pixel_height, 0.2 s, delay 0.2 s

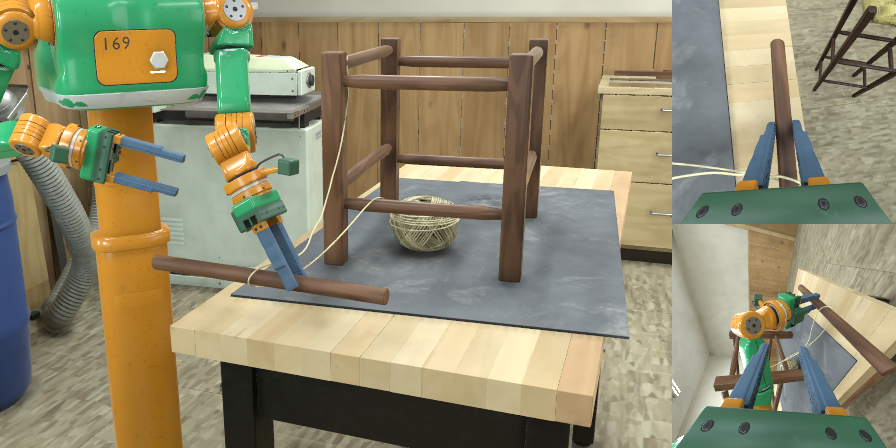R -256 269 1191, 96 27 -6, -27 96 2, 44. L -66 414 1107, 44 86 -27, -40 -8 -91, 24. Camera 499, 0 28 96, 100 1 0

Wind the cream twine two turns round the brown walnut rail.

R209190201500502504500 L256250146482496507476
